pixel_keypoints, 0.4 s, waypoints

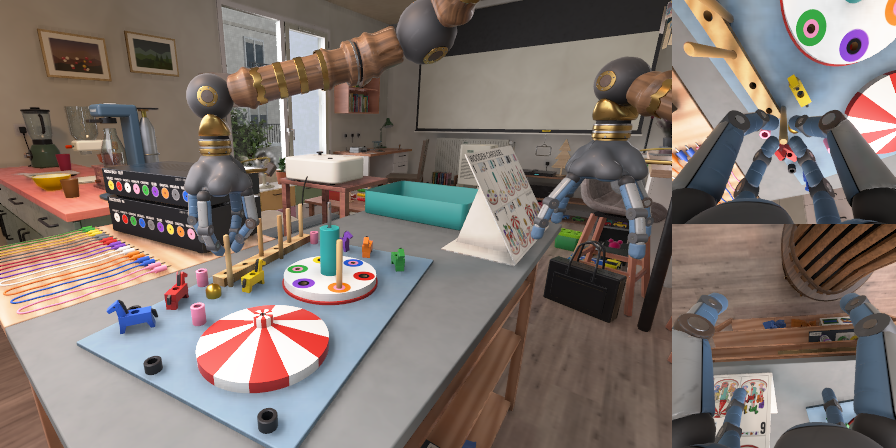R 518 13 714, 1 96 28, -100 1 -3, 195, tips 0 -110 179, 109 0 179, 0 109 179, -109 0 179. L -228 40 723, 1 96 28, 98 5 -20, 28, tips 0 23 179, 24 0 178, 0 -24 179, -24 0 179. Base. Camera 346, 0 -96 -28

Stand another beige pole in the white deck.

R764420500 L383441500397528502382527498t500492500i494500500m500507500r507500500 B500500500
